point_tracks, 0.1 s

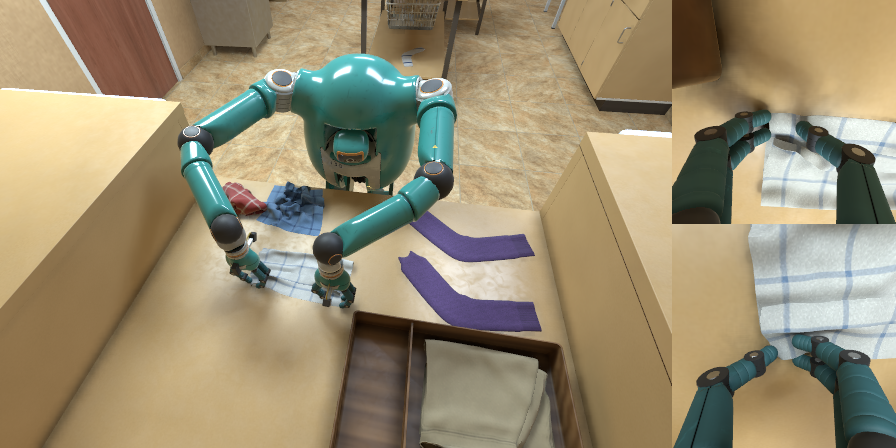R -236 163 1005, 10 64 76, 97 10 -21, 15, tips 0 -15 142, 12 17 144, -12 17 144. L -3 205 953, 6 64 76, -98 -13 18, 26, tips 0 22 144, 12 -22 146, -12 -22 146. Base. Camera 878, -5 -64 -77
0: (240.4, 255.8, 0.914)
1: (247.4, 278.9, 1.008)
2: (258.6, 280.5, 1.001)
3: (0.000, -0.015, 0.142)
4: (0.012, 0.017, 0.144)
5: (-0.012, 0.017, 0.144)
10: (331.0, 274.9, 0.861)
11: (325.6, 296.8, 0.957)
12: (342.2, 299.6, 0.949)
13: (0.000, 0.022, 0.144)
14: (0.012, -0.022, 0.146)
15: (-0.012, -0.022, 0.146)
base: (0.000, 0.000, 0.000)

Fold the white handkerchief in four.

0: (241.4, 256.4, 0.915)
1: (251.0, 279.7, 1.008)
2: (257.4, 280.6, 1.004)
3: (0.000, -0.005, 0.139)
4: (0.012, 0.008, 0.141)
5: (-0.012, 0.008, 0.141)
10: (330.3, 275.8, 0.864)
11: (330.1, 298.5, 0.957)
12: (337.2, 299.7, 0.954)
13: (0.000, 0.004, 0.138)
14: (0.012, -0.008, 0.141)
15: (-0.012, -0.007, 0.141)
